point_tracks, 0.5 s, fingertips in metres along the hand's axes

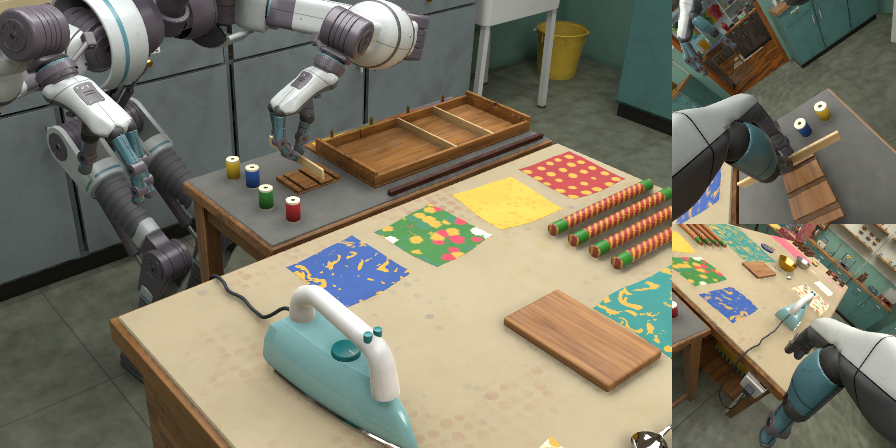R -358 -75 1338, 0 86 51, 80 31 -51, 119, tips 21 -14 152, 30 130 154, 6 130 155. L -85 -153 1675, -1 86 51, 79 -31 53, 0, tips 21 -47 153, 30 -66 155, 5 -68 154. Base. Camera 808, 0 -86 -51
0: (102.5, 107.1, 1.277)
1: (85.0, 164.8, 1.374)
2: (142.5, 188.8, 1.302)
3 thumb: (0.021, -0.014, 0.152)
4 index: (0.030, 0.130, 0.154)
5 middle: (0.006, 0.130, 0.155)
10: (291.6, 91.0, 1.614)
11: (296.9, 145.7, 1.680)
12: (288.8, 148.3, 1.670)
13 thumb: (0.021, -0.047, 0.153)
14 index: (0.030, -0.066, 0.155)
15 middle: (0.005, -0.068, 0.154)
base: (0.000, 0.000, 0.000)

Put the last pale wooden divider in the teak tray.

0: (102.7, 106.8, 1.277)
1: (85.1, 164.5, 1.374)
2: (142.6, 188.5, 1.302)
10: (329.0, 79.8, 1.655)
11: (332.0, 133.8, 1.721)
12: (324.4, 136.1, 1.710)
13 thumb: (0.024, -0.072, 0.144)
14 index: (0.029, -0.050, 0.148)
15 middle: (0.006, -0.062, 0.151)
